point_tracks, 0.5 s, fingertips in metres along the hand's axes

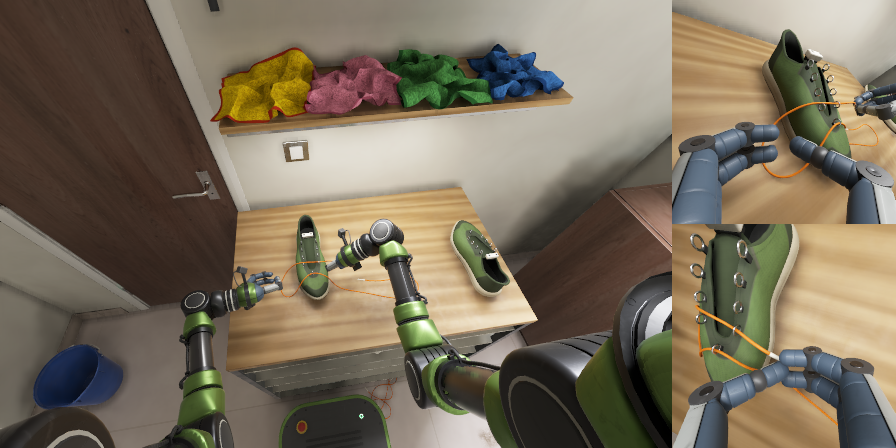R 7 134 926, -32 36 87, 84 -32 44, 0, tips 0 -4 128, 12 4 130, -12 4 130. L -193 171 900, 52 -26 81, 85 2 -53, 10, tips 0 14 130, 12 -13 130, -12 -13 130. Base. Camera 1787, 0 -60 -80
0: (350.5, 253.9, 0.821)
1: (334.6, 264.8, 0.922)
2: (339.7, 262.5, 0.930)
3 thumb: (0.000, -0.004, 0.128)
4 index: (0.012, 0.004, 0.130)
5 middle: (-0.012, 0.004, 0.130)
10: (245.6, 293.8, 0.802)
11: (278.2, 276.9, 0.892)
12: (271.3, 275.8, 0.908)
13 thumb: (0.000, 0.014, 0.130)
14 index: (0.012, -0.013, 0.130)
15 middle: (-0.012, -0.013, 0.130)
base: (0.000, 0.000, 0.000)

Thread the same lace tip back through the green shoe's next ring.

0: (377.3, 264.8, 0.799)
1: (363.1, 274.3, 0.906)
2: (368.2, 271.4, 0.913)
3 thumb: (0.000, -0.003, 0.127)
4 index: (0.012, 0.003, 0.129)
5 middle: (-0.012, 0.002, 0.130)
10: (245.5, 293.8, 0.802)
11: (278.1, 277.0, 0.892)
12: (271.3, 275.8, 0.908)
